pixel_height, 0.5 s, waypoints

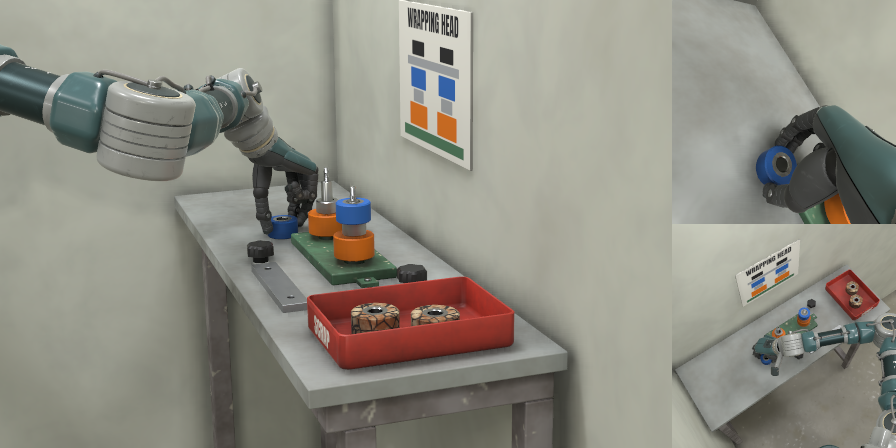R -91 431 1609, 0 100 -1, 68 0 73, 42, tips 15 16 125, 24 72 126, 6 73 125, -10 40 66, -21 39 59. Base. Camera 455, -1 26 96, 100 3 0

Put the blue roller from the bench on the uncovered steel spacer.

R282209039500500500482t501514498i499494499m499495499r500500494l501500496 B500500500
